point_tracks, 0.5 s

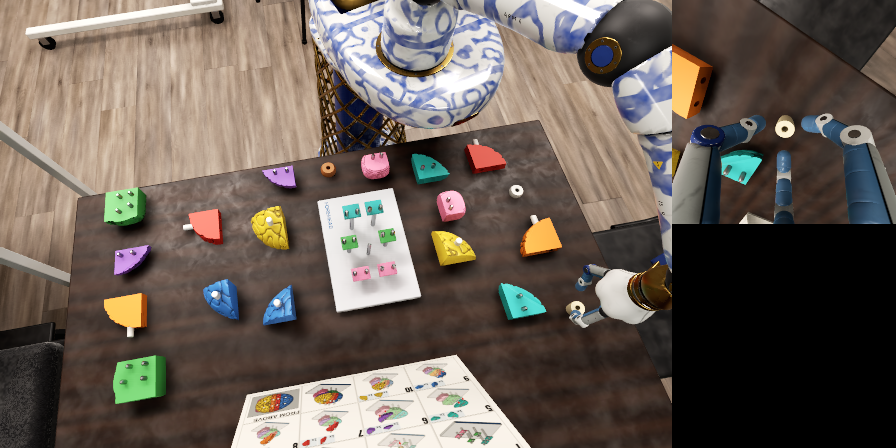R 491 154 749, 2 31 95, 18 93 -31, 48, tips 0 -32 147, 27 16 146, -27 16 146. Base. Camera 1566, -3 -38 -92
0: (631.3, 293.6, 0.635)
1: (581.2, 285.1, 0.759)
2: (594.4, 319.8, 0.738)
3: (0.000, -0.032, 0.147)
4: (0.027, 0.016, 0.146)
5: (-0.027, 0.016, 0.146)
base: (0.000, 0.000, 0.000)

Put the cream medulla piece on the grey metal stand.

0: (622.0, 298.1, 0.652)
1: (574.2, 289.5, 0.776)
2: (587.2, 323.8, 0.754)
4: (0.028, 0.016, 0.146)
5: (-0.028, 0.016, 0.146)
